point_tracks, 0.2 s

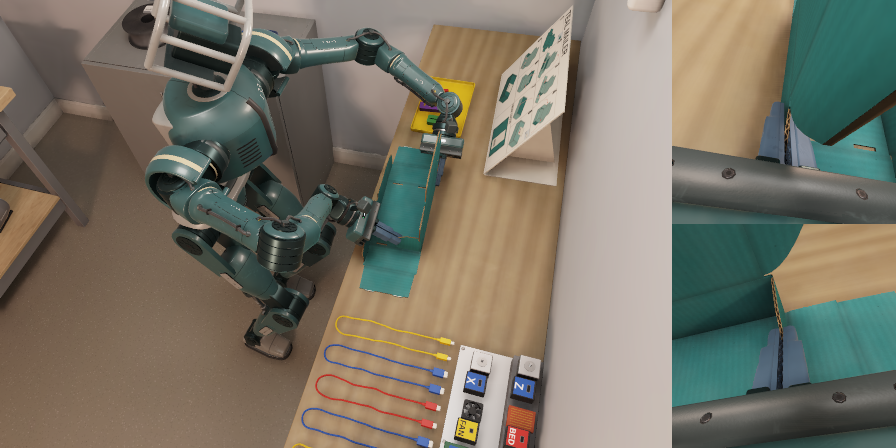R 150 36 1378, 86 45 23, -28 80 -53, 2. L 267 -115 1480, -19 98 -2, -96 -18 23, 3. Base. Camera 1198, -9 -58 -81
0: (353.9, 215.5, 1.350)
1: (395.7, 233.7, 1.383)
2: (393.8, 240.8, 1.372)
10: (442.7, 136.6, 1.482)
11: (430.1, 179.5, 1.482)
12: (438.5, 180.9, 1.477)
base: (0.000, 0.000, 0.000)

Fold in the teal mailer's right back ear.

0: (354.2, 216.1, 1.351)
1: (395.9, 234.7, 1.384)
2: (394.1, 241.2, 1.374)
10: (443.1, 136.0, 1.482)
11: (428.2, 178.5, 1.483)
12: (440.6, 180.6, 1.475)
